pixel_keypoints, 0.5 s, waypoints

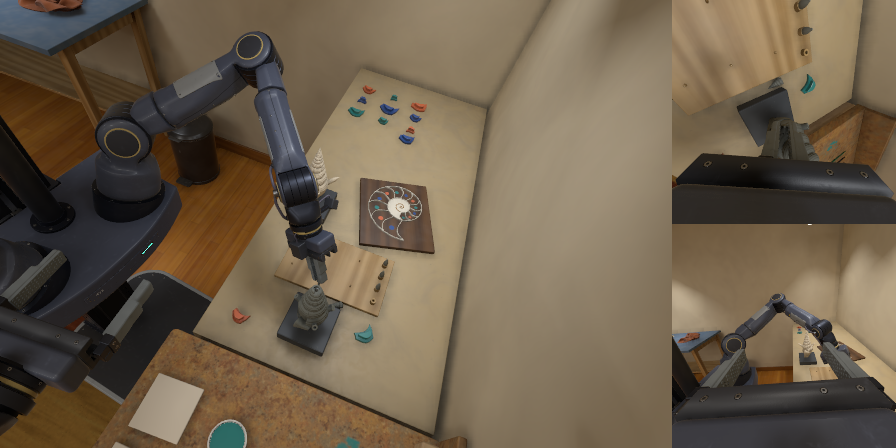R -296 65 447, 26 -71 66, 95 31 -4, 110. L -38 118 822, 17 85 49, 71 24 -66, 11. Base. Camera 875, 14 -59 -79

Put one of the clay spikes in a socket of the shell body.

R182717500 L470519502488589497475579507 B500500500
